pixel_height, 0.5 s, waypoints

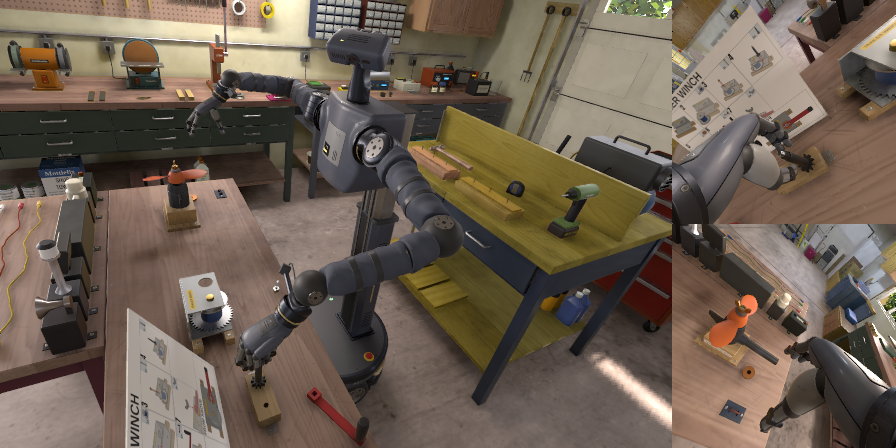R -449 528 1410, 1 100 0, -90 1 -44, 96, tips 15 -12 123, 21 106 124, 4 106 125, -13 107 122, -28 104 102. L -92 708 524, 0 100 0, 90 0 44, 26, tips 15 -25 125, 24 -67 126, 7 -65 126, -10 -40 66, -21 -39 59. Base. Camera 821, 6 54 84, 99 -11 0

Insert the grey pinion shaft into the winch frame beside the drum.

R206131293500498501500t500500500 L258360108500499500481t500491500i500512500m500511500r500500500l500500500 B500500500
